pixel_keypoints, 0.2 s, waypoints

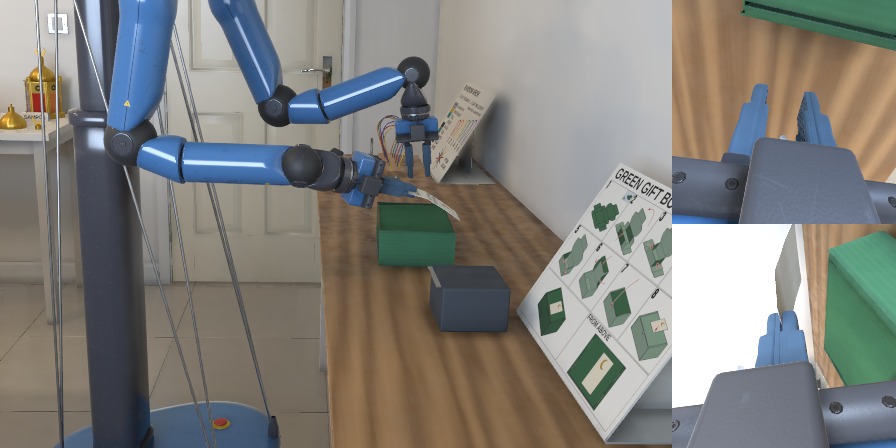R 139 -66 1534, 90 18 39, -29 93 25, 0. L 191 -121 1831, 8 96 26, -100 7 5, 28. Base. Camera 1304, 2 -96 -27

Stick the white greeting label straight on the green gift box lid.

R515417526569435527566445526 L578343500571421500592419500 B500500500
